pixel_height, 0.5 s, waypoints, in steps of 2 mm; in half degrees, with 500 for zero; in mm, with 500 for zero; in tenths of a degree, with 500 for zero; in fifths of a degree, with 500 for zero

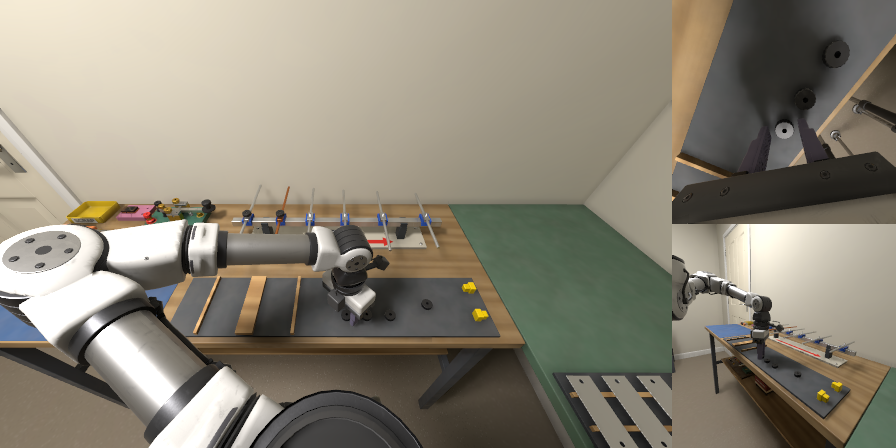R 25 539 287, 0 100 0, 70 0 -71, 38. Base. Head 0 42. Camera 1368, 0 67 74, 100 0 0

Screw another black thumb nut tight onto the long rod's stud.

R346313412500500500478 B499500500
